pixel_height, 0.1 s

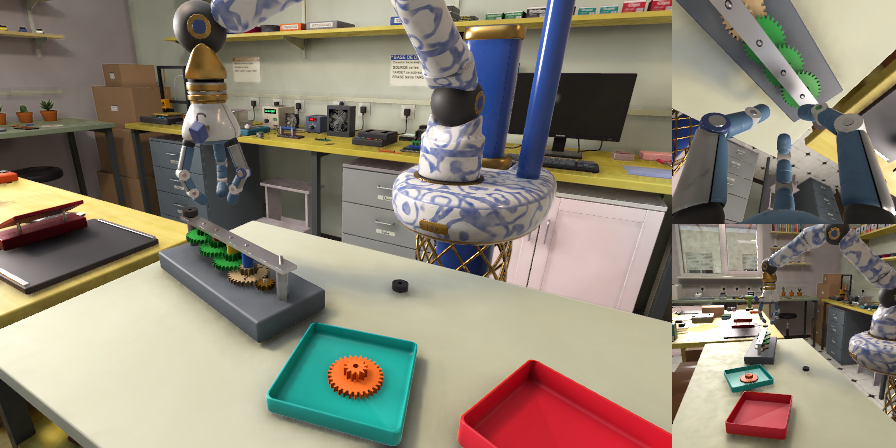R -197 189 637, 1 100 1, -91 1 41, 38, tips 0 -27 147, 23 14 147, -23 14 146. Camera 327, 0 36 93, 100 -1 0

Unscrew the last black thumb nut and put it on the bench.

R196193134499534501501t500500500i500500500m499500500
